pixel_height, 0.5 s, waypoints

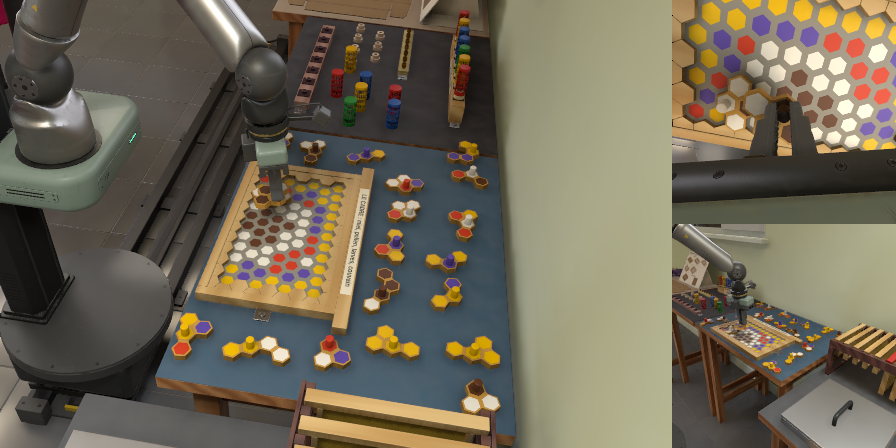R -59 703 867, 10 99 1, 15 0 -99, 11. Base. Camera 779, 4 67 74, 100 -6 0

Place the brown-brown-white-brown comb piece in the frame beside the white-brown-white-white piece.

R276196061500500500489 B500500500
